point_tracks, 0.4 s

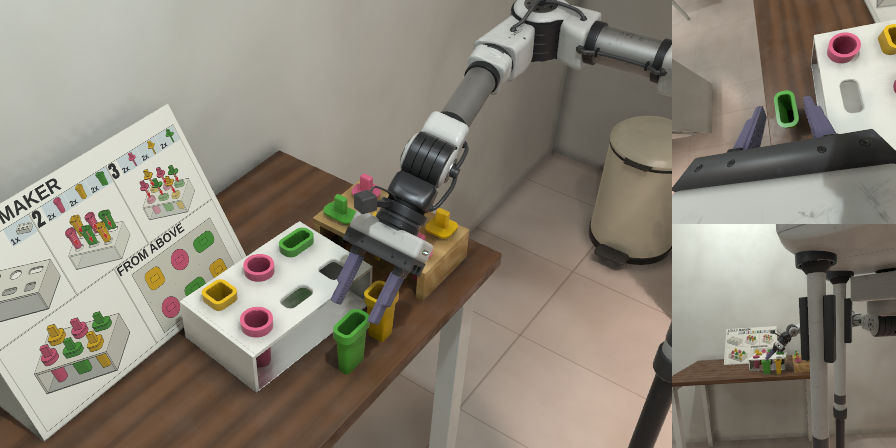R 30 113 1235, -44 90 2, -79 -40 47, 53. Base. Camera 998, -1 -76 -65
0: (394.6, 226.4, 1.233)
1: (378.0, 315.7, 1.218)
2: (335.8, 292.7, 1.252)
base: (0.000, 0.000, 0.000)

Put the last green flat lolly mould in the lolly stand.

0: (390.8, 243.4, 1.241)
1: (371.6, 331.1, 1.228)
2: (333.8, 309.8, 1.258)
